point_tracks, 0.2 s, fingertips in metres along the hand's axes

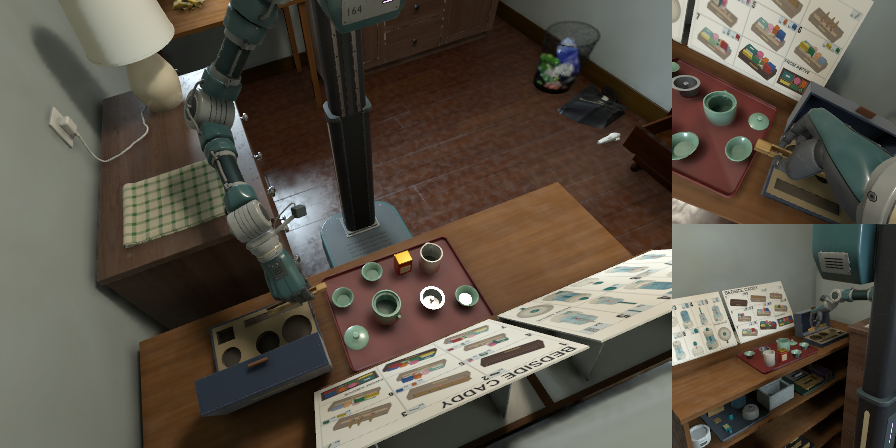R -63 158 862, 36 48 80, 33 74 -59, 4, tips 15 32 124, 16 59 126, 7 44 65, -10 42 57, -22 41 52. Base. Camera 902, -11 -57 -81
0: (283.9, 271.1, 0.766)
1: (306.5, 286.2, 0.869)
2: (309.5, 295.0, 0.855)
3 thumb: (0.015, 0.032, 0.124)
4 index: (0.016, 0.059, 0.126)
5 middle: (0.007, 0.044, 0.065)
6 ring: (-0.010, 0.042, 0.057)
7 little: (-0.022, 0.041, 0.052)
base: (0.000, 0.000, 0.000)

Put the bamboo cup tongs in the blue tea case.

0: (261.3, 277.3, 0.784)
1: (286.3, 291.6, 0.886)
2: (288.2, 298.8, 0.874)
3 thumb: (0.016, 0.041, 0.122)
4 index: (0.017, 0.051, 0.124)
6 ring: (-0.010, 0.041, 0.058)
7 little: (-0.021, 0.040, 0.053)
